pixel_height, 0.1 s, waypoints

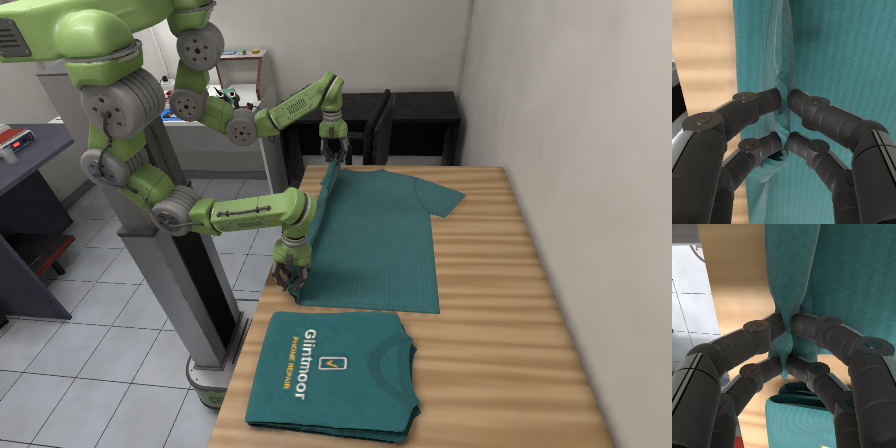R -175 747 667, -20 98 2, 97 21 -12, 0, tips 18 -4 147, 18 11 146, -18 8 147, -18 -8 147. L -47 660 1143, 0 100 0, 99 0 -12, 0, tips 19 8 147, 18 -8 147, -18 -8 147, -18 9 147. Base. Camera 809, -4 64 77, 100 7 0

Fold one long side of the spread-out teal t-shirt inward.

R285279063500500499500t500531478i500459471m500456466r500542468 L335158150500500500501t500469480i500543467m500542468r500456467 B510500500
